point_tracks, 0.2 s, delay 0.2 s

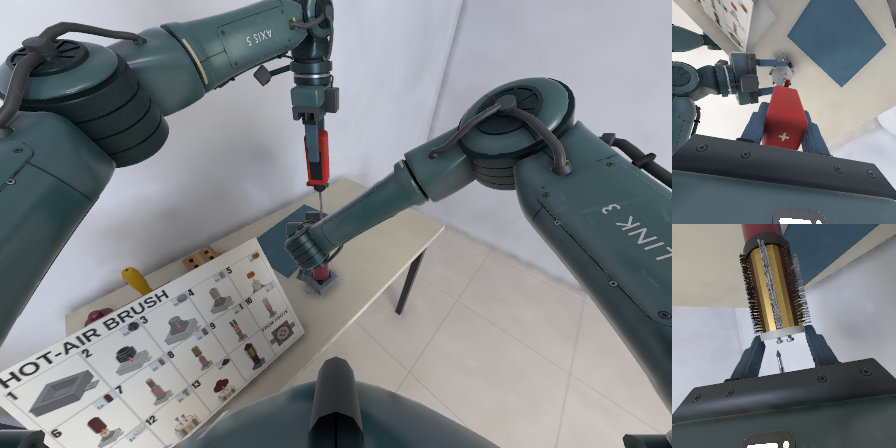R -48 1 585, 0 -18 98, -100 0 0, 56. L -40 -153 467, 1 77 64, 18 -63 75, 42. Base. Head 0 40. Camera 630, 0 -76 -64
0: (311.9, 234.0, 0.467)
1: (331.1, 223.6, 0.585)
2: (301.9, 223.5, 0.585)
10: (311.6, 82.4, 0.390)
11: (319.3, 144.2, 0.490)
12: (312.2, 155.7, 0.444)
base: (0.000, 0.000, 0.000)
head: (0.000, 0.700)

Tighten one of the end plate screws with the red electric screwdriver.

0: (311.9, 234.0, 0.467)
1: (329.2, 223.7, 0.585)
2: (303.7, 223.5, 0.585)
10: (309.5, 89.6, 0.399)
11: (317.0, 149.7, 0.495)
12: (310.9, 159.6, 0.456)
